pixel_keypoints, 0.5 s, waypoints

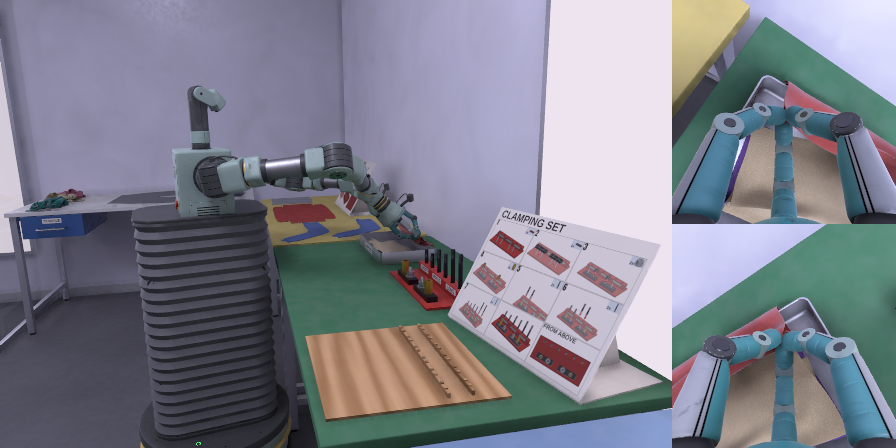R 279 39 1728, 74 66 15, -53 70 -48, 0, tips 0 -12 145, 6 3 142, -5 3 142. L 239 -7 1948, 69 62 38, 71 -51 -48, 1, tips 0 10 144, 7 -2 144, -7 -4 144. Base. Camera 486, -3 -98 -20

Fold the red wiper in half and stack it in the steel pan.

R552483500576518499574521502t500510495i490495494m509494494 L538469500557499502555501499t500491495i487506493m513507492 B500500500
